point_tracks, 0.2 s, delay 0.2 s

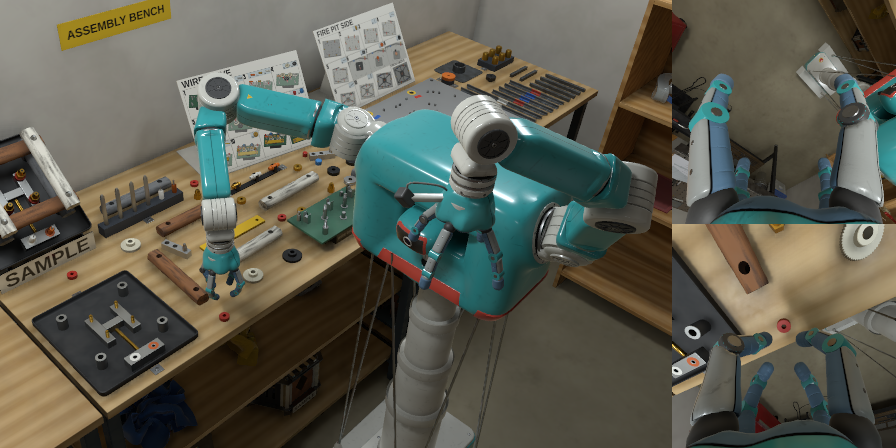R -260 147 1640, -6 78 62, 90 31 -31, 39, tips 0 -26 123, 26 0 123, 0 26 123, -26 0 123. L 172 49 1033, -7 79 61, -75 -45 49, 126, tips 0 73 123, 73 0 123, 0 -73 123, -73 0 123. Base. Camera 1240, 6 -79 -62
0: (219.7, 247.1, 1.566)
1: (211.0, 282.6, 1.650)
2: (232.9, 291.4, 1.631)
3: (0.000, -0.026, 0.123)
4: (0.026, 0.000, 0.123)
5: (0.000, 0.026, 0.123)
6: (-0.026, 0.000, 0.123)
10: (469.0, 189.1, 0.959)
11: (413.4, 233.8, 1.069)
12: (497.2, 281.5, 0.997)
13: (0.000, 0.073, 0.123)
14: (0.073, 0.000, 0.123)
15: (0.000, -0.073, 0.123)
16: (-0.073, 0.000, 0.123)
base: (0.000, 0.000, 0.000)

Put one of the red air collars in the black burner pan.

0: (220.5, 266.8, 1.600)
1: (211.9, 300.5, 1.683)
2: (233.5, 309.4, 1.665)
3: (0.000, -0.027, 0.123)
4: (0.027, 0.000, 0.124)
5: (0.000, 0.027, 0.124)
6: (-0.027, 0.000, 0.124)
10: (468.7, 189.3, 0.959)
11: (413.2, 234.0, 1.069)
12: (497.0, 281.7, 0.997)
base: (0.000, 0.000, 0.001)
